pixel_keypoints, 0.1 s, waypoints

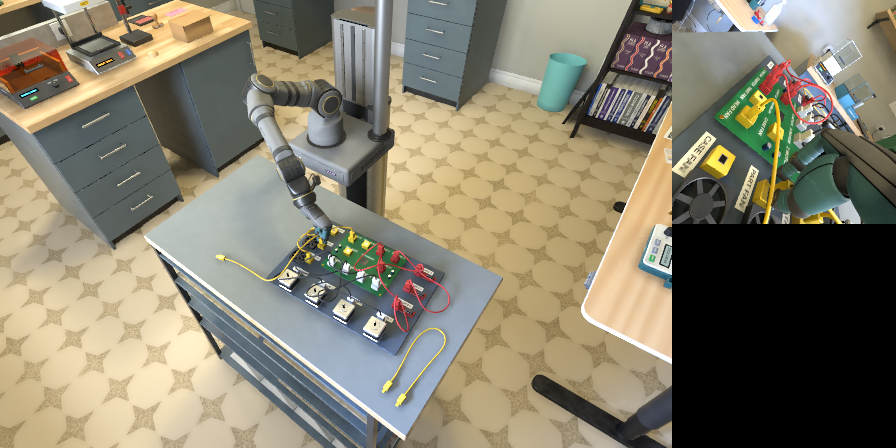R -38 44 1142, 1 76 65, 66 48 -58, 0, tips 8 30 105, 16 47 107, 5 38 53. Base. Camera 1758, -5 -68 -73

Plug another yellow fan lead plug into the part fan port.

R484474504483519506489527502t506518494i500482493m500500500 B500499500
